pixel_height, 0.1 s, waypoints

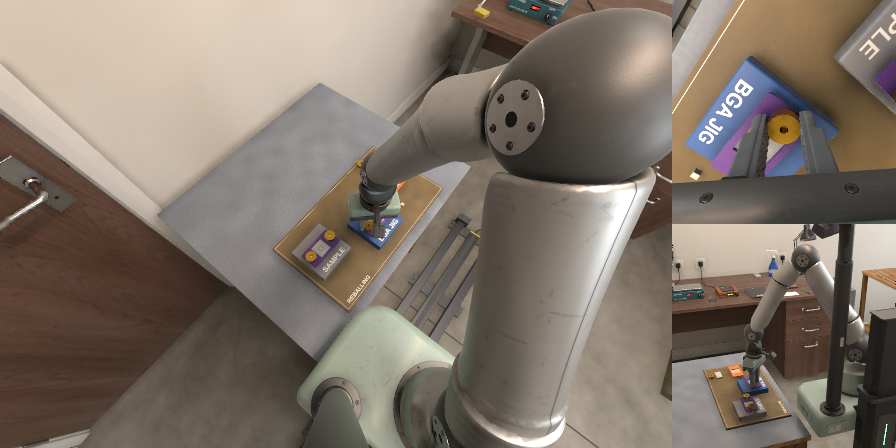R 83 656 323, 0 100 0, -100 0 -9, 25. Base. Camera 722, 0 90 44, 100 0 0

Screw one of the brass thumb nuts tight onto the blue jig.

R367224064501532500475 B500500500
